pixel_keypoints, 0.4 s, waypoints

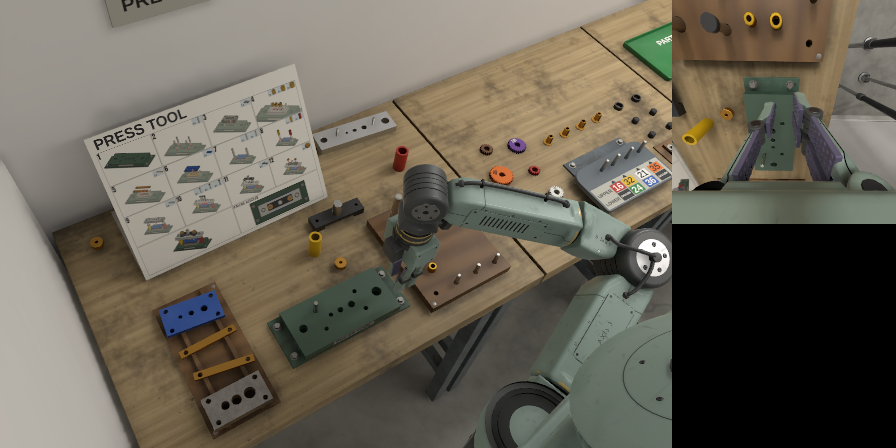R 119 94 1127, -7 57 82, 52 72 -46, 22. Base. Camera 1931, 6 -57 -82

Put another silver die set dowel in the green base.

R636509534613550531627574531
